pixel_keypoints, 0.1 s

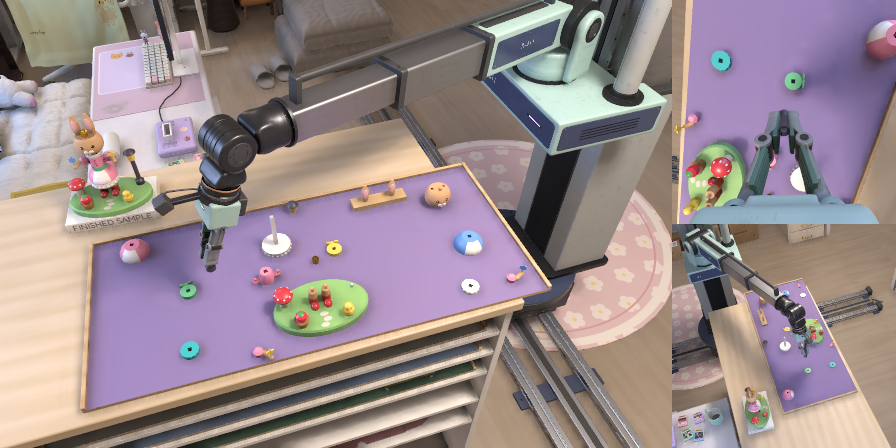R -226 54 976, -26 78 57, -49 -61 62, 8. Base. Camera 1669, -4 -70 -71

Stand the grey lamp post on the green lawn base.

R424462487413548493409537489
